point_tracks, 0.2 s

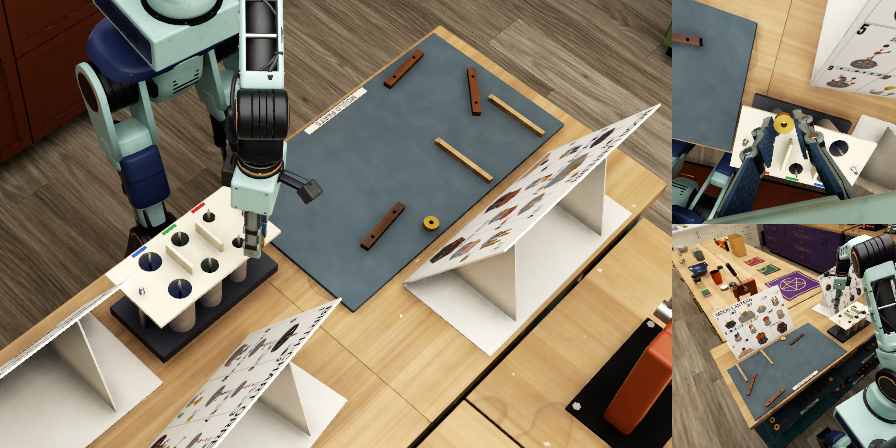R -122 19 1655, -9 58 81, -19 79 -59, 27. Base. Camera 1539, 9 -58 -81
0: (257.1, 187.6, 1.558)
1: (258.2, 223.6, 1.669)
2: (251.0, 248.0, 1.641)
base: (0.000, 0.000, 0.000)

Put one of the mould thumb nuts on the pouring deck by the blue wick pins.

0: (241.3, 188.8, 1.548)
1: (240.8, 226.2, 1.657)
2: (238.4, 248.4, 1.632)
